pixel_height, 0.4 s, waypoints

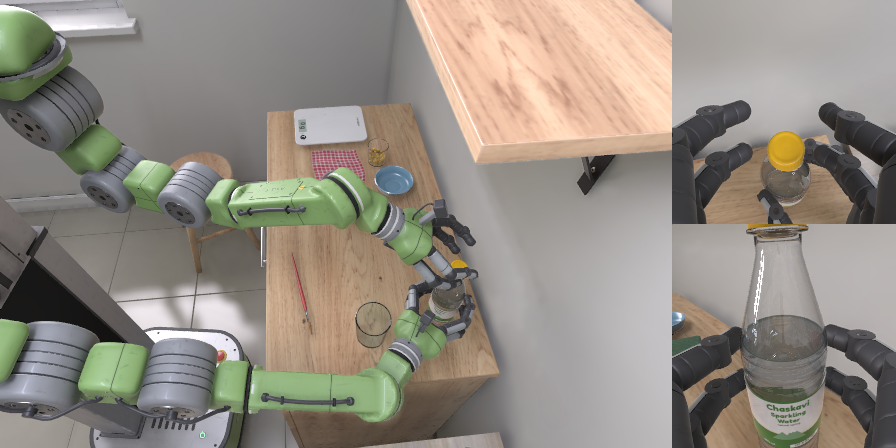R 218 732 373, 62 12 78, 78 0 -62, 53, tips 18 -34 146, 18 35 146, -18 36 146, -18 -34 146. L 217 609 377, 84 53 -12, -14 0 -99, 49, tips 18 33 147, 18 -32 146, -18 -33 146, -18 32 146. Camera 852, 0 80 60, 100 0 0

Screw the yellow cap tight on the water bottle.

R447294120500500500484t500514497i499480496m499478495r499521495 L461259243500491500499t500500500i500500500m500500500r500500499
